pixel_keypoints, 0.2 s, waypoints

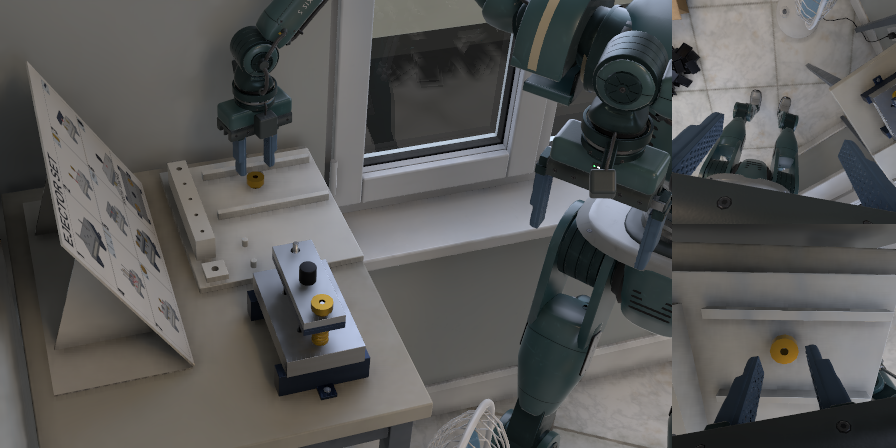R -132 -100 1822, -4 77 64, 84 -32 44, 41. L 274 12 1207, -4 76 65, -85 -37 38, 110. Base. Camera 1171, 4 -76 -65

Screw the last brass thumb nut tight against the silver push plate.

R418333508402432508435416508 L773383500 B500500500
